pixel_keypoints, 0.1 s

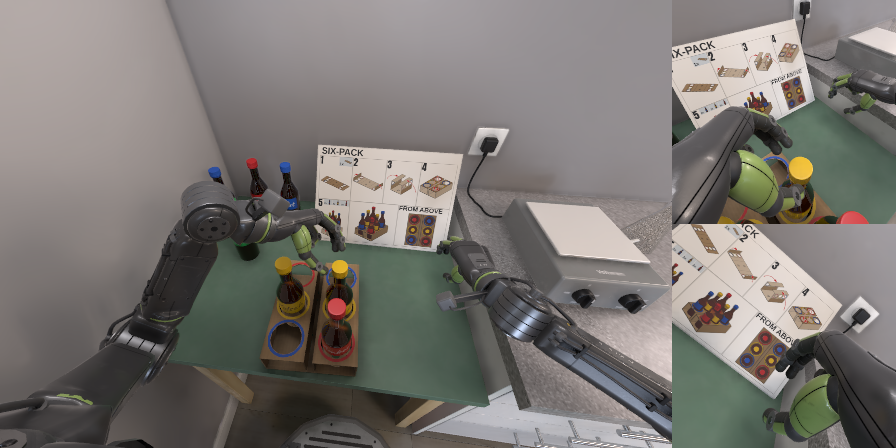R 266 95 601, -1 29 96, -1 -96 29, 44, tips 15 17 124, 24 76 125, 6 76 125, -10 40 66, -22 39 60. L -11 62 466, 52 75 40, -43 64 -64, 43, tips 15 -18 125, 24 -76 125, 6 -76 125, -10 -40 66, -22 -39 60. Base. Head 6 45. Camera 626, 0 -71 -71

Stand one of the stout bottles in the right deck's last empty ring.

R634544500610575502606539498t500499500m500500500r500500501l500500500 L448445518479536524492506516t500501500i500500500m500500500r500500500l500500499
